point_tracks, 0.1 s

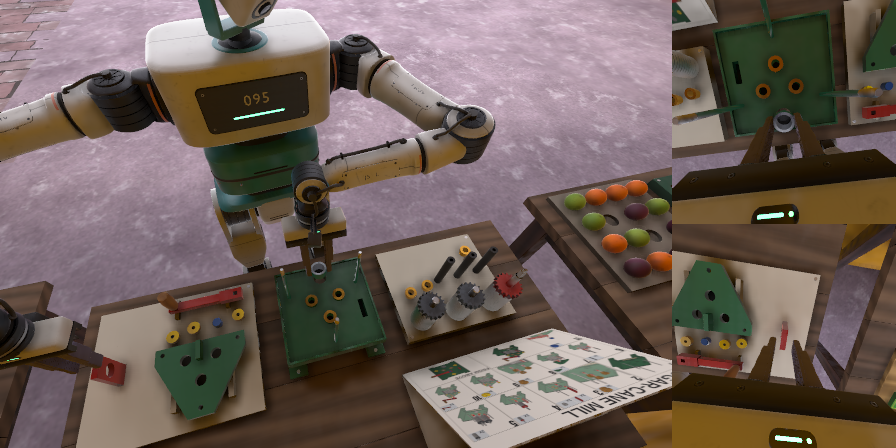R -491 272 583, -1 59 81, -97 20 -16, 30. L -43 106 726, 2 70 71, -97 20 -16, 38. Base. Camera 760, 2 -59 -81
0: (34.3, 346.8, 0.486)
1: (97.4, 358.9, 0.587)
2: (69.3, 365.8, 0.579)
10: (314.0, 233.1, 0.641)
11: (305.8, 269.0, 0.722)
12: (328.9, 263.8, 0.731)
base: (0.000, 0.000, 0.000)

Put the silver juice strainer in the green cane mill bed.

0: (34.2, 346.8, 0.486)
1: (97.4, 358.9, 0.587)
2: (69.2, 365.8, 0.579)
10: (314.3, 235.4, 0.646)
11: (308.3, 270.4, 0.727)
12: (327.2, 266.1, 0.735)
